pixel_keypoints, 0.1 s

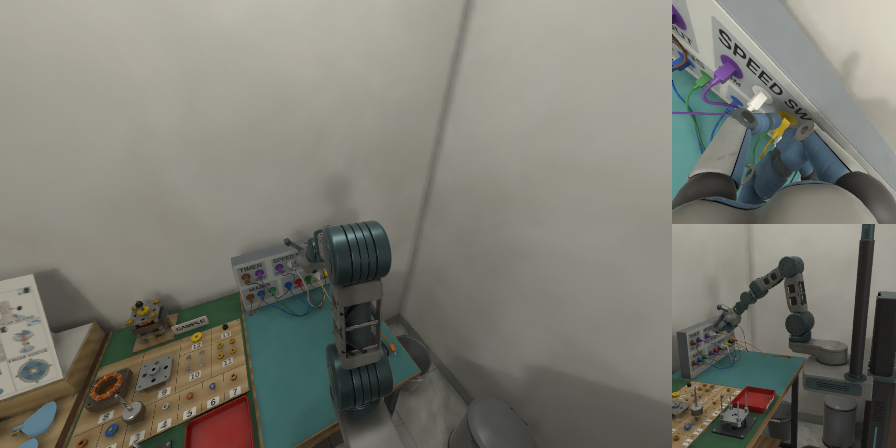R -120 148 880, -30 30 90, 90 -22 38, 8, tips 0 -18 159, -23 0 94, 0 10 157, 17 0 122. Base. Camera 762, 0 -86 -51

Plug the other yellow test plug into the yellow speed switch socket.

R475547501463557498474552505t500489497i499500505m500508500r507500486 B500500500
